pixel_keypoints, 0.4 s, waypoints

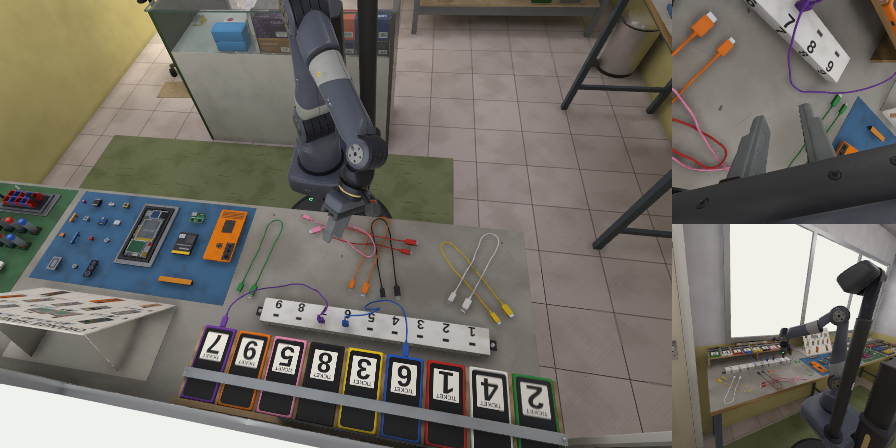R -7 26 870, -32 78 54, -63 24 -73, 31. Base. Camera 908, -8 -54 -84

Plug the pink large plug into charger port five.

R512428557488470556487488555 B500500500
